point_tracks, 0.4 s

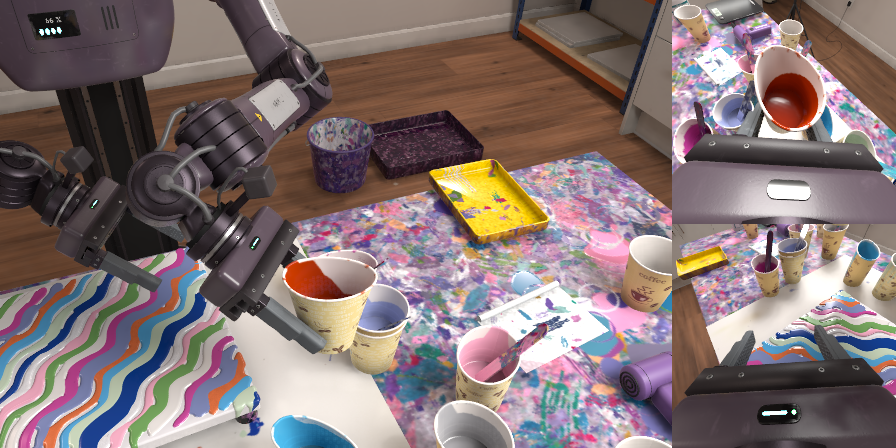R -225 42 823, 84 49 24, -16 63 -76, 86. L -14 98 654, 75 63 20, -32 61 -73, 55. Camera 669, 0 -77 -64
0: (78.0, 209.5, 0.795)
1: (177.5, 229.2, 0.863)
2: (147.7, 283.6, 0.783)
10: (231.6, 245.1, 0.631)
11: (309.0, 343.8, 0.627)
12: (333.3, 292.0, 0.681)

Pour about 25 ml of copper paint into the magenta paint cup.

0: (78.5, 209.2, 0.795)
1: (178.0, 229.1, 0.863)
2: (148.2, 283.4, 0.783)
10: (258.9, 202.0, 0.670)
11: (313.9, 305.9, 0.656)
12: (350.6, 266.4, 0.700)
